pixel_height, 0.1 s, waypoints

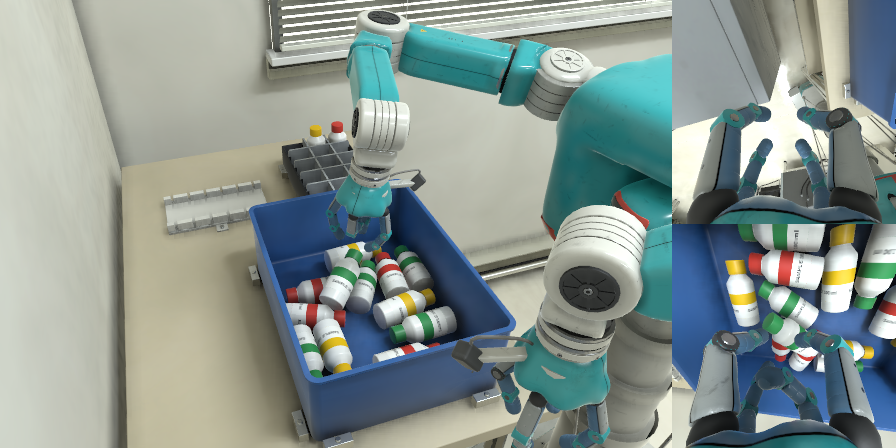R 26 553 693, -15 99 6, -43 -1 -90, 1, tips 0 -31 123, 24 0 123, 0 -17 79, -25 0 123. L 203 492 318, 2 100 0, -72 1 69, 43, tips 0 28 123, 28 0 123, 0 -28 123, -28 0 123. Base. Camera 693, -1 60 80, 100 1 0

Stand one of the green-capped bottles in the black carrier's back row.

R353249098500500500499t500499500i500500500m500500500r500500500 L539420201500500500499t500501500i500500500m500500500r500500500 B500500499
